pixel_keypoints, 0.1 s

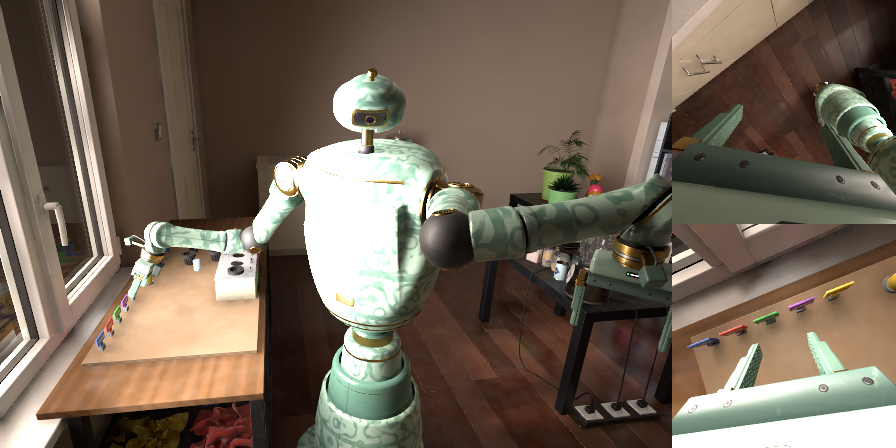R -637 205 1342, -48 83 30, 0 -34 94, 64. L 455 170 674, -1 94 34, -80 -21 56, 110. Base. Camera 772, 1 -94 -33

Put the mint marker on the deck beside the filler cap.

R303562472284618468294598470 L797554500 B500500500
